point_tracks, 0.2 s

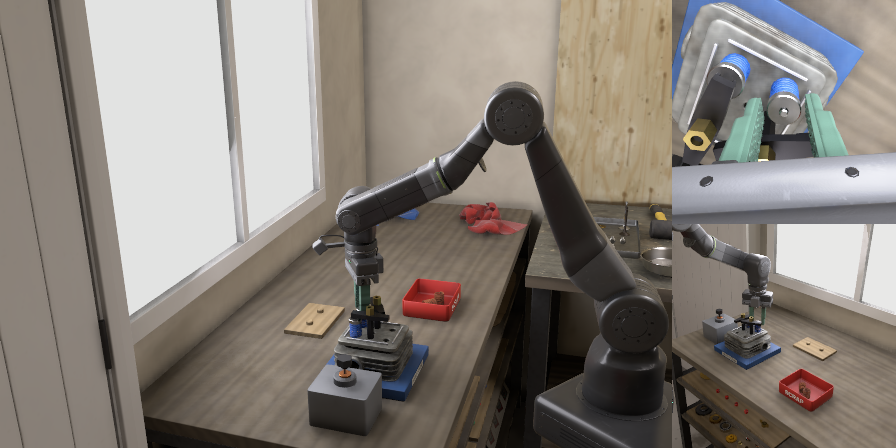R 57 177 1515, 4 95 31, -21 -30 93, 33. Base. Camera 785, -4 -95 -31
0: (360.0, 253.1, 1.478)
1: (364.4, 310.4, 1.491)
2: (358.5, 300.4, 1.540)
base: (0.000, 0.000, 0.000)

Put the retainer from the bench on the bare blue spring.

0: (360.0, 252.4, 1.478)
1: (364.7, 310.4, 1.488)
2: (358.1, 299.2, 1.542)
